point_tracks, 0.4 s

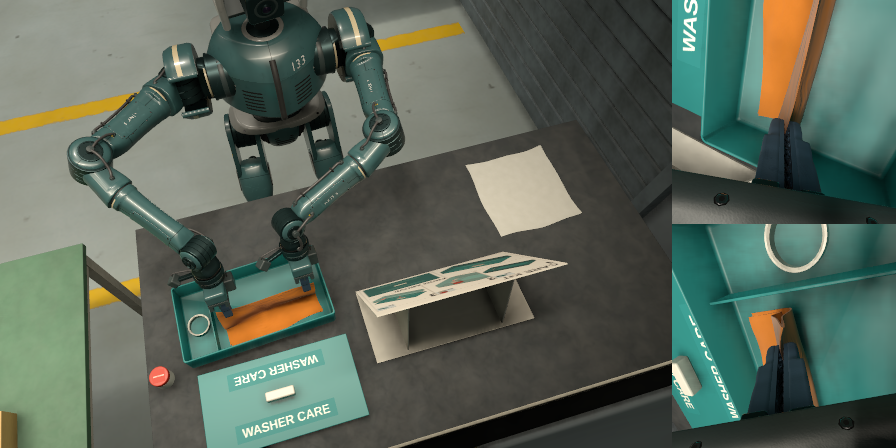R -268 214 1168, 15 73 67, -28 -62 74, 3. L -76 154 1193, 14 73 67, -28 -62 74, 3. Base. Camera 1201, -3 -47 -88
0: (210.7, 278.1, 1.088)
1: (227.0, 313.2, 1.160)
2: (226.0, 306.3, 1.176)
10: (295.2, 251.1, 1.114)
11: (303.7, 280.9, 1.202)
12: (305.7, 287.2, 1.185)
base: (0.000, 0.000, 0.000)

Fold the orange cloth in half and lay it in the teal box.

0: (211.5, 271.7, 1.131)
1: (226.7, 302.6, 1.212)
2: (225.3, 294.8, 1.229)
10: (293.2, 245.9, 1.157)
11: (300.3, 270.6, 1.254)
12: (302.6, 277.9, 1.238)
